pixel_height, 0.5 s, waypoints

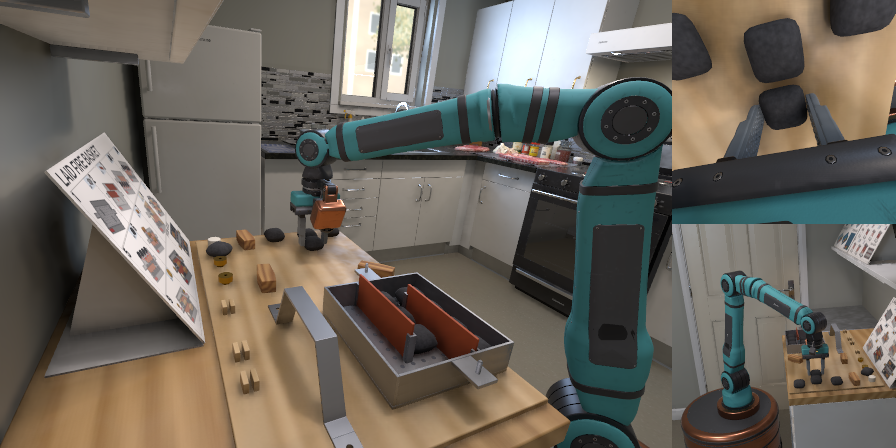R -34 321 817, 0 100 0, 91 0 41, 48. Camera 355, 2 32 95, 100 -7 0

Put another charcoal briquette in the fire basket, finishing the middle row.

R314222079500500499497
